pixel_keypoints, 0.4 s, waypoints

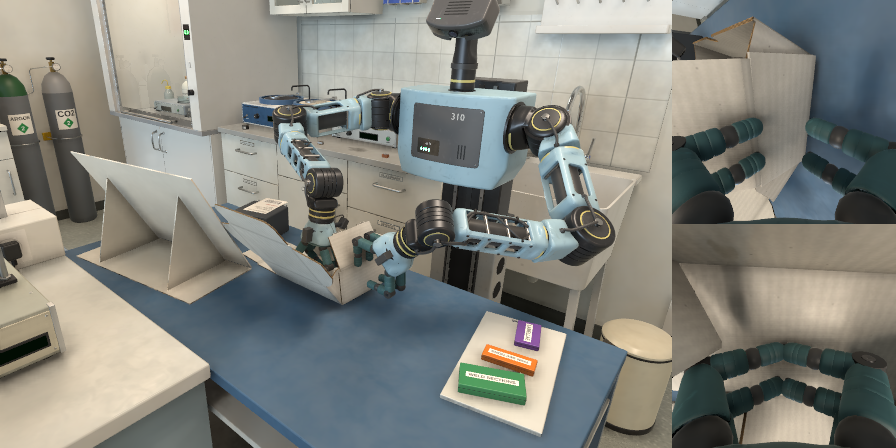R -44 118 1092, -8 95 30, 75 26 -61, 0, tips 19 -6 109, 19 6 108, -19 5 107, -19 -7 109. L 63 105 986, -51 48 72, 51 84 -19, 34, tips 19 25 110, 19 -25 109, -19 -25 109, -19 25 110. Base. Camera 1407, 1 -93 -38

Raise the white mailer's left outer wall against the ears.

R487503494t500505497i500495496m500496497r500507495 L553529518528585516513550518t500499500i500495501m500499501r500499499 B500500500
